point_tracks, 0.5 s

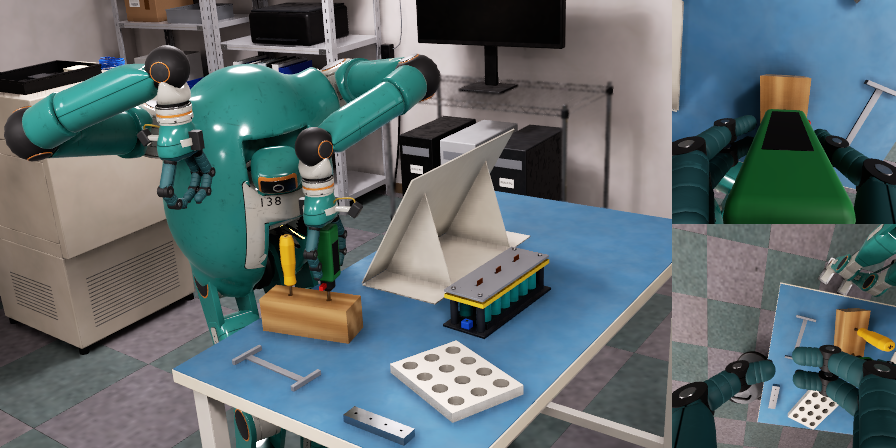R -251 -32 1445, 9 93 35, 43 -36 83, 14, tips 0 -16 129, 12 15 131, -12 15 131. L -19 78 1630, 9 93 35, -43 35 -83, 53, tips 0 36 145, 12 -35 147, -12 -34 146. Base. Camera 793, -8 -93 -35
0: (177.2, 136.2, 1.402)
1: (182.0, 207.8, 1.431)
2: (193.5, 201.0, 1.459)
3: (0.000, -0.016, 0.129)
4: (0.012, 0.015, 0.131)
5: (-0.012, 0.015, 0.131)
10: (319.2, 204.7, 1.588)
11: (316.6, 271.1, 1.599)
12: (333.2, 256.2, 1.660)
13: (0.000, 0.036, 0.145)
14: (0.012, -0.035, 0.147)
15: (-0.012, -0.034, 0.146)
base: (0.000, 0.000, 0.000)

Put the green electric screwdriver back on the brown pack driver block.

0: (177.2, 136.2, 1.403)
1: (182.1, 207.8, 1.431)
2: (193.5, 201.1, 1.459)
3: (0.000, -0.016, 0.130)
4: (0.012, 0.014, 0.131)
10: (315.5, 165.3, 1.561)
11: (312.1, 233.7, 1.570)
12: (330.5, 218.8, 1.636)
13: (0.000, 0.040, 0.145)
14: (0.012, -0.039, 0.147)
15: (-0.012, -0.038, 0.146)
